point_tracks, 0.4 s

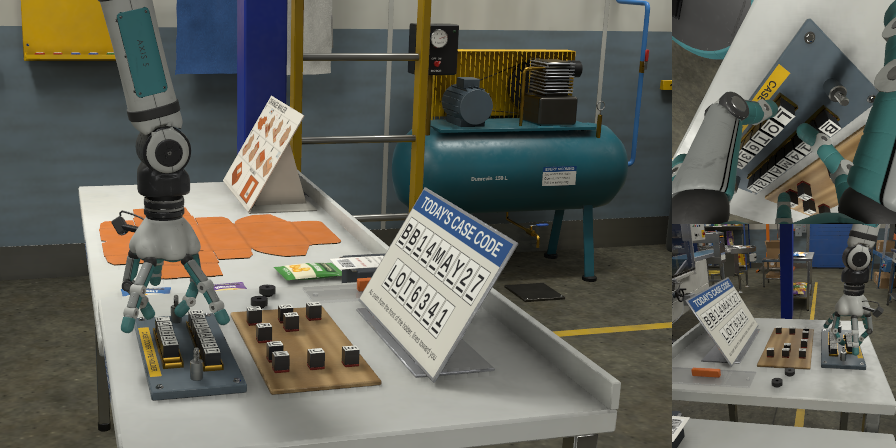R -260 133 1548, -2 97 24, 100 3 0, 94, tips 0 -25 147, 111 -36 130, 13 19 146, -69 95 129, -111 -36 130. Base. Camera 563, 2 -97 -25
0: (163.7, 233.8, 1.518)
1: (127.8, 308.6, 1.548)
2: (202.2, 310.4, 1.548)
3: (0.000, -0.025, 0.147)
4: (0.111, -0.036, 0.130)
5: (0.013, 0.019, 0.146)
6: (-0.069, 0.095, 0.129)
7: (-0.111, -0.036, 0.130)
base: (0.000, 0.000, 0.000)

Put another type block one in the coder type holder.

0: (220.6, 221.8, 1.551)
1: (184.8, 295.1, 1.582)
2: (257.7, 296.9, 1.581)
3: (0.000, -0.024, 0.147)
4: (0.112, -0.037, 0.129)
7: (-0.112, -0.037, 0.129)
